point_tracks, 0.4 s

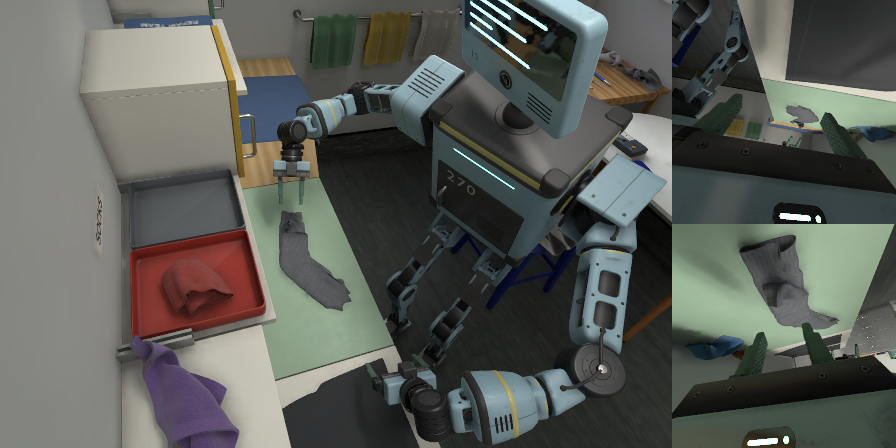R -140 -73 1249, -3 99 12, 99 2 11, 50. L 135 338 967, -23 -12 97, -97 10 -22, 110. Base. Camera 1012, 10 -65 -75
0: (290.7, 160.6, 1.235)
1: (278.6, 199.3, 1.246)
2: (301.2, 199.9, 1.253)
10: (411.8, 389.6, 0.851)
11: (365.4, 368.4, 0.953)
12: (416.2, 358.7, 0.981)
base: (0.000, 0.000, 0.000)

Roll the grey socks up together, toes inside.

0: (301.2, 168.0, 1.166)
1: (285.9, 205.9, 1.204)
2: (309.0, 208.8, 1.206)
10: (411.7, 389.6, 0.851)
11: (365.3, 368.4, 0.953)
12: (416.1, 358.7, 0.981)
